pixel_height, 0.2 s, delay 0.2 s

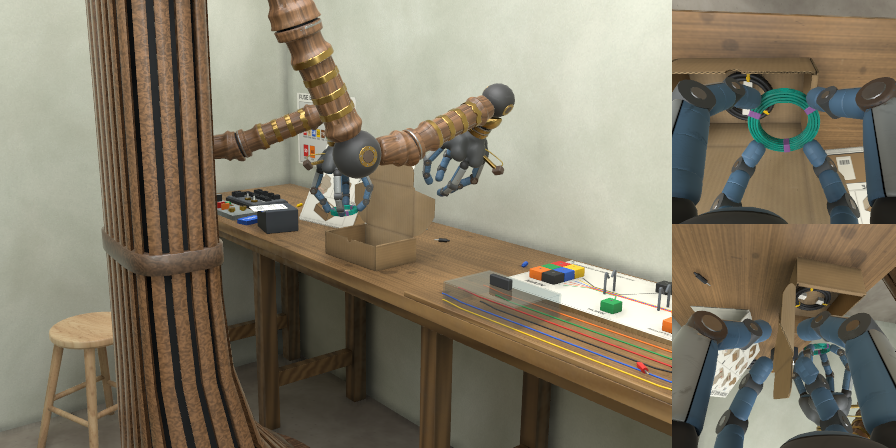R 279 364 1983, -42 81 42, -91 -39 -15, 44, tips 0 -32 179, 32 0 179, 0 32 179, -32 0 179. L 17 448 2093, 8 100 6, -99 7 15, 71, tips 0 45 178, 45 0 178, 0 -46 178, -46 0 178. Base. Camera 594, 0 23 97, 100 1 0

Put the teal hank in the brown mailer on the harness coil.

R441182230500500500501t500500500i500500500m500500500r500500500 L364217119498500502485t500484494i477499491m500524491r523501491 B500500500
